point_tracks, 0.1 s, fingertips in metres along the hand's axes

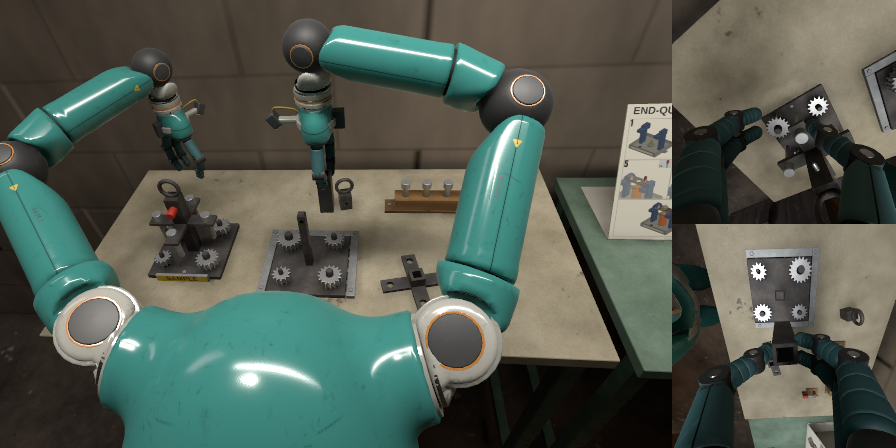R -23 -89 764, 7 70 71, 6 -72 70, 20, tips 0 -18 145, 12 19 146, -12 19 147. L -335 -131 967, 7 72 69, 77 40 -49, 48, tips 0 33 145, 12 -32 147, -12 -32 147. Base. Camera 1571, -7 -72 -70
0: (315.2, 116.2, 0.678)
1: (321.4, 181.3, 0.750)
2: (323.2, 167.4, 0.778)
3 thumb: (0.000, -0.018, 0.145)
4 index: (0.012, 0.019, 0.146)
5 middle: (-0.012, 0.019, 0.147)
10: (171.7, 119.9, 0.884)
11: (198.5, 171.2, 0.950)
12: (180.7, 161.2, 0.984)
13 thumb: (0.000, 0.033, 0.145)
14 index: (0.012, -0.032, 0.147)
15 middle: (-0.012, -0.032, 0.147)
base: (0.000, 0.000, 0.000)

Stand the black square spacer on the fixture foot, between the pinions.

0: (290.0, 113.4, 0.674)
1: (298.2, 176.5, 0.751)
2: (300.2, 167.7, 0.768)
3 thumb: (0.000, 0.004, 0.135)
4 index: (0.012, 0.001, 0.140)
5 middle: (-0.012, 0.001, 0.140)
10: (171.5, 120.0, 0.883)
11: (198.5, 171.3, 0.950)
12: (180.5, 161.2, 0.984)
14 index: (0.012, -0.033, 0.147)
15 middle: (-0.012, -0.033, 0.147)
